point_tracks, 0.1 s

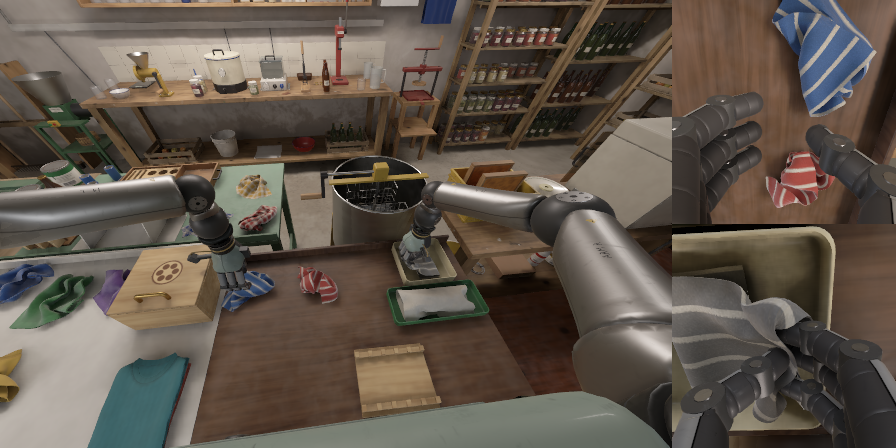R 282 130 852, 1 68 73, -99 12 -9, 0, tips 0 -5 143, 23 2 145, 0 12 148, -23 0 144. L -280 157 664, 0 69 72, -10 -72 69, 32, tips 0 26 145, 23 -24 147, 0 -24 146, -23 -24 147. Base. Camera 777, 0 -69 -73
0: (417.3, 237.2, 0.765)
1: (411.7, 257.0, 0.853)
2: (406.7, 257.6, 0.851)
3: (0.000, -0.005, 0.143)
4: (0.023, 0.002, 0.145)
5: (0.000, 0.012, 0.148)
6: (-0.023, 0.000, 0.144)
10: (226.5, 251.4, 0.578)
11: (242.2, 268.3, 0.682)
12: (238.9, 283.7, 0.646)
13: (0.000, 0.026, 0.145)
14: (0.023, -0.024, 0.147)
15: (0.000, -0.024, 0.146)
16: (-0.023, -0.024, 0.147)
base: (0.000, 0.000, 0.000)

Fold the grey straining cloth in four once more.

0: (415.9, 236.6, 0.763)
1: (410.5, 256.5, 0.851)
2: (405.5, 257.1, 0.849)
3: (0.000, 0.001, 0.140)
5: (0.000, 0.002, 0.144)
14: (0.023, -0.024, 0.146)
